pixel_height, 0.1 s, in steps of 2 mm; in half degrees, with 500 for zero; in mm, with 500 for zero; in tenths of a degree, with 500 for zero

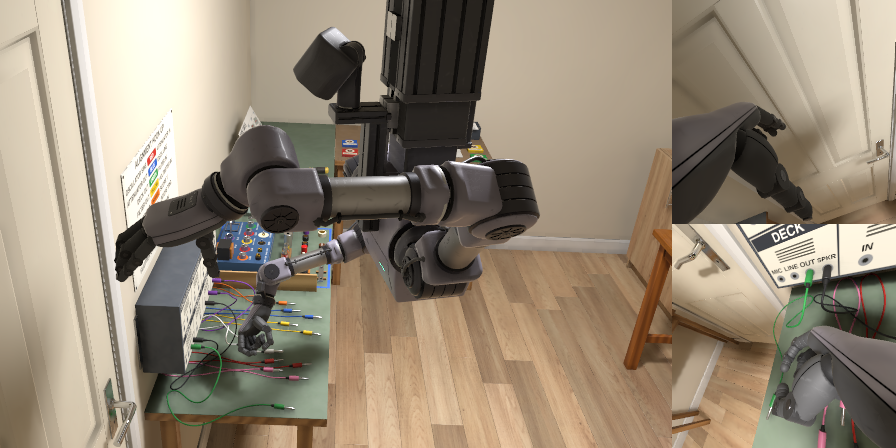R -159 1172 1445, 43 50 -75, -84 53 -13, 6, tips 16 31 108, 22 62 110, 5 43 74, -11 40 66, -27 38 59. L -209 483 780, -17 98 14, 98 16 8, 96, tips 15 12 123, 26 -105 124, 5 -106 125, -16 -106 122, -40 -102 103. Base. Camera 2103, 2 47 88, 100 -4 0

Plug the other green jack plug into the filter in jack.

R264358460509468528501t500500500i500500500m500501499r500500499l500500500 L170264810 B500500500
